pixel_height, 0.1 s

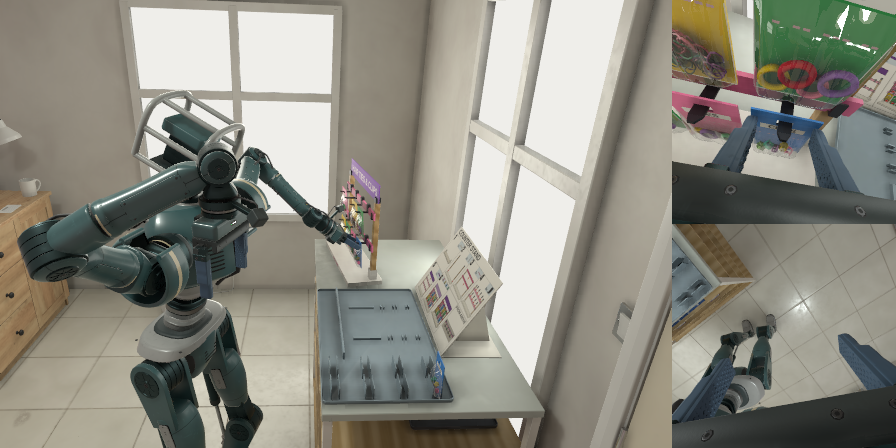R -187 424 760, 1 100 0, -32 0 -95, 110. L 100 783 1689, 80 58 19, 23 0 -97, 56. Base. Camera 933, 1 38 92, 100 -3 0

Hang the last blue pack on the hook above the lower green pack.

L353242152 B500500500
